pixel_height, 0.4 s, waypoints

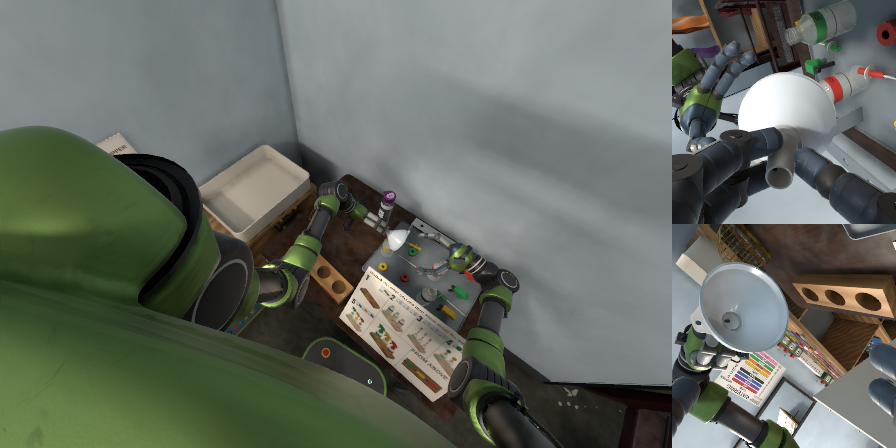R 288 769 348, -86 40 30, 3 64 -76, 104, tips 0 -61 145, 12 60 147, -12 60 147. L 172 783 449, 83 33 -45, -6 85 52, 6, tips 0 13 144, 12 -9 146, -12 -10 146. Base. Camera 1043, 0 86 52, 100 0 0

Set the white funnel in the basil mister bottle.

R441250334494527555499t500500500i500500500m500500500 L403232333461500470494t500490495i500509496m500509496
